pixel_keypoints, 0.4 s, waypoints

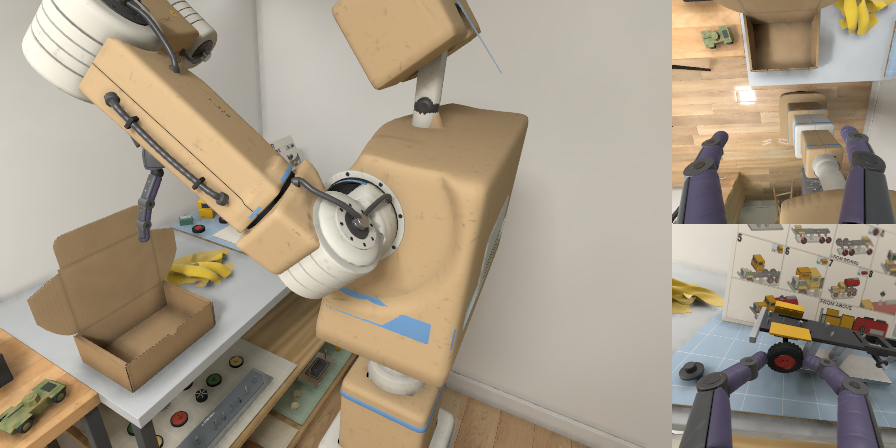R -70 17 1311, -81 5 58, 47 -54 70, 38, tips 0 -26 146, 0 29 146. L -267 -14 688, -3 89 46, 48 -39 78, 126, tips 0 75 146, 0 -74 147. Base. Camera 690, 3 -89 -46

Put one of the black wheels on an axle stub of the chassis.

R506503503472511507479500499t500508498i500487497 L334385500376465500309512500 B500500500
